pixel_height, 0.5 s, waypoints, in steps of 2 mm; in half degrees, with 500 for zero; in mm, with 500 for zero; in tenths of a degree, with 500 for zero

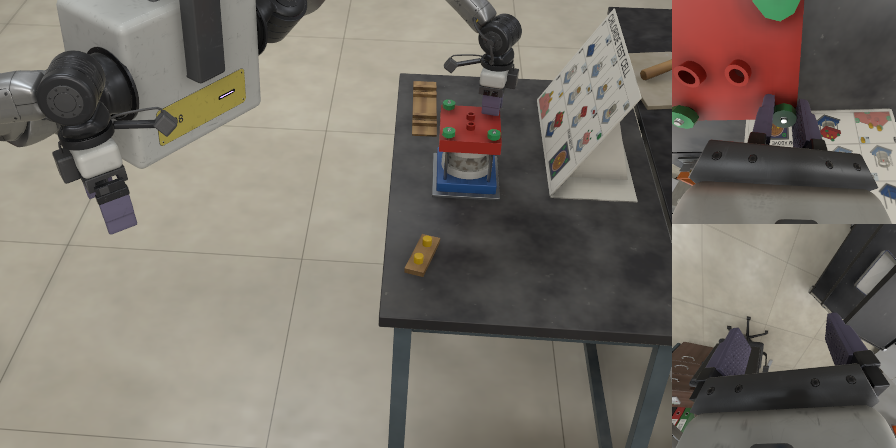R -302 778 1052, 14 99 -4, 45 -10 -89, 94. L 349 1127 1890, 0 100 0, 31 0 95, 25. Base. Camera 2088, 0 61 79, 100 0 0

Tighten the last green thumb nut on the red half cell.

R109203654 L492104481500500500515 B500500500
